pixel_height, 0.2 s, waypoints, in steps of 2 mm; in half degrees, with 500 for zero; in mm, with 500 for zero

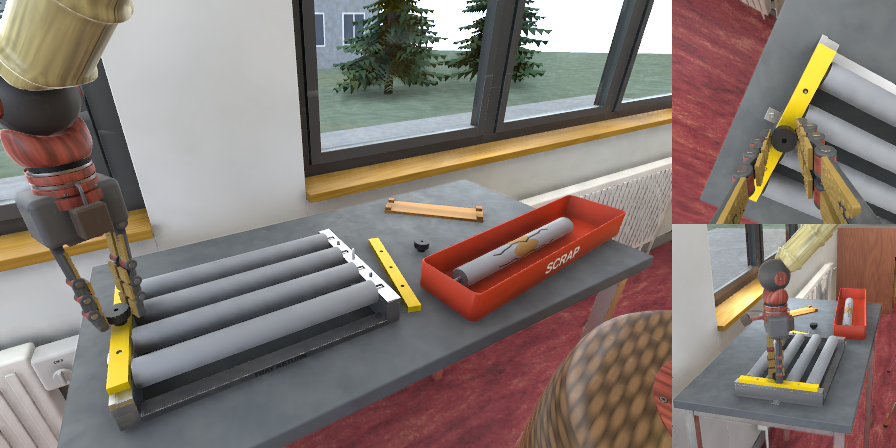R -313 319 385, 0 100 0, 57 0 82, 31. Camera 1254, -1 46 89, 100 3 0

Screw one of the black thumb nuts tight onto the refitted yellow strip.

R114307468500495500489
